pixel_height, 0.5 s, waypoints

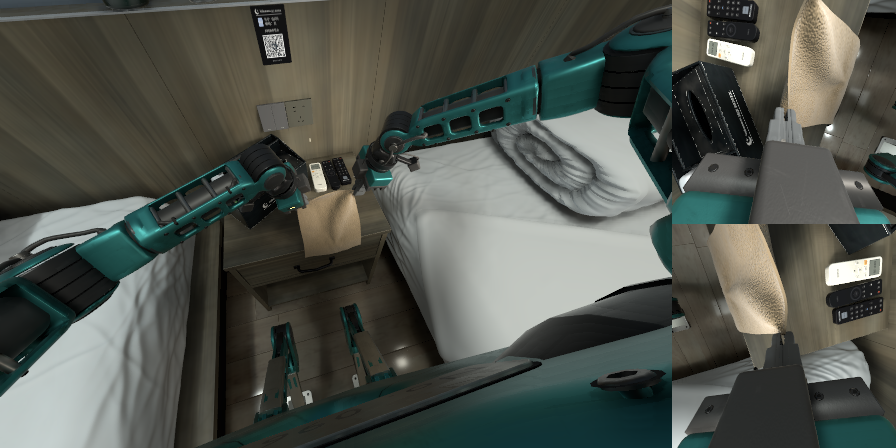R 62 448 428, -26 94 20, -22 -26 94, 3. L -89 442 384, 16 89 43, 29 37 -88, 3. Camera 592, 0 82 57, 100 0 0

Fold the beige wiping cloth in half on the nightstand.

R348185075526502508501 L299196078536495508497
